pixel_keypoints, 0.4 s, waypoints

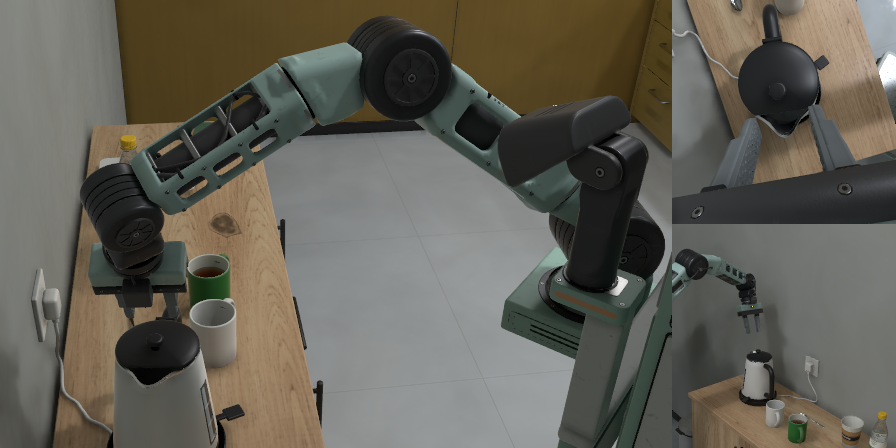R -241 107 1154, -3 56 83, 100 -2 5, 44. Camera 1045, 4 -84 -54

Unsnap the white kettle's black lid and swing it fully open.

R296573514288637516336639514
